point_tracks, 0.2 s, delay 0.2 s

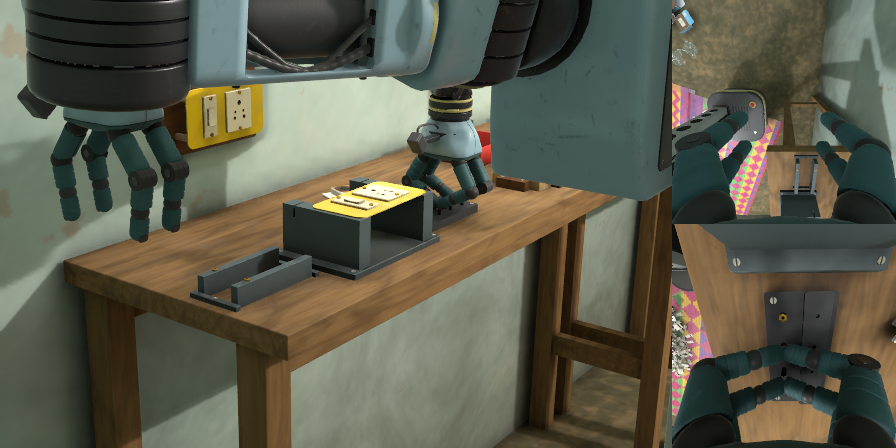R 155 -19 1435, 0 95 31, -79 -19 59, 0, tips 19 -6 109, 19 7 109, -19 6 109, -19 -6 109. L -194 -11 915, 0 95 30, -78 -19 59, 75, tips 19 46 131, 19 -45 131, -19 -45 131, -19 45 131. Base. Camera 434, 0 -95 -31
0: (448.5, 126.2, 1.398)
1: (451.3, 211.0, 1.430)
2: (439.2, 208.3, 1.441)
3: (0.019, -0.006, 0.109)
4: (0.019, 0.007, 0.109)
5: (-0.019, 0.006, 0.109)
6: (-0.019, -0.006, 0.109)
10: (110.8, 77.3, 0.879)
11: (85.7, 201.1, 0.943)
12: (155.2, 220.3, 0.887)
13: (0.019, 0.046, 0.131)
14: (0.019, -0.045, 0.131)
15: (-0.019, -0.045, 0.131)
16: (-0.019, 0.045, 0.131)
base: (0.000, 0.000, 0.000)

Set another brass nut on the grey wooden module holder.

0: (449.2, 107.4, 1.389)
1: (452.0, 193.2, 1.421)
2: (439.8, 190.7, 1.432)
3: (0.019, -0.001, 0.106)
4: (0.019, 0.000, 0.104)
5: (-0.019, 0.000, 0.105)
6: (-0.019, 0.000, 0.105)
10: (110.7, 77.4, 0.879)
11: (85.4, 201.1, 0.943)
12: (155.2, 220.4, 0.887)
14: (0.019, -0.046, 0.131)
15: (-0.019, -0.046, 0.131)
16: (-0.019, 0.046, 0.131)
